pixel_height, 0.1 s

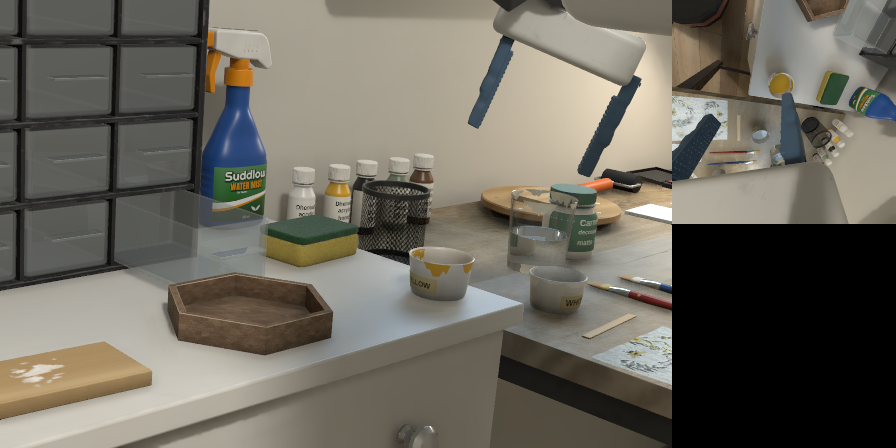R 146 138 1003, -31 95 2, -94 -31 17, 96. Camera 321, 2 24 97, 100 -8 0

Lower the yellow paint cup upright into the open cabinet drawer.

R491130168487540513500
